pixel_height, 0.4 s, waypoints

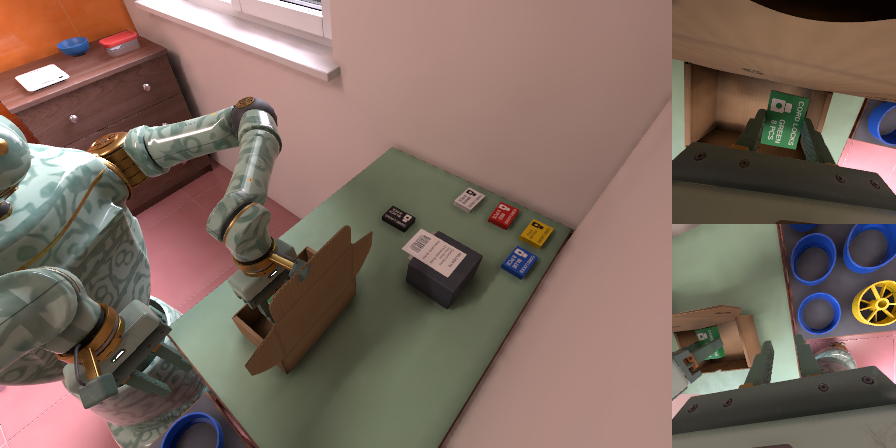R -268 506 163, 32 94 -5, -62 17 -77, 30. L -131 572 305, 15 98 -13, -65 0 -76, 49. Base. Camera 686, -4 75 66, 100 6 0

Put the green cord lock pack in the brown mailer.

R171374180 L282311106500497500497
